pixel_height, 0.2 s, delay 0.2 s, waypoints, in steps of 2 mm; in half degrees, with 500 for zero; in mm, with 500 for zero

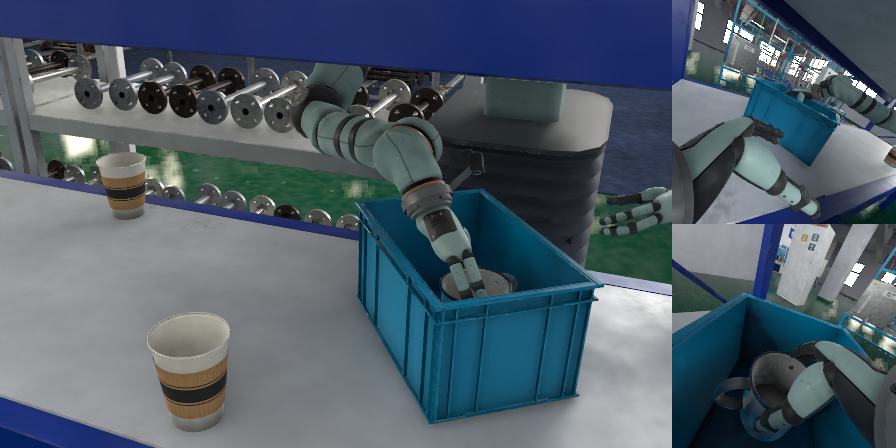R 176 426 730, 42 90 -5, -4 -4 -100, 79, tips 11 -3 104, 18 91 101, 3 87 106. L 416 406 933, -85 33 41, 43 0 90, 81, tips 13 10 103, 18 -89 104, 3 -89 105. Camera 1187, 0 41 91, 100 0 0

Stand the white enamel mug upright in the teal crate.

R472313365500502500484t498523500i497485503m502480499 L609211391500500500500m500500500
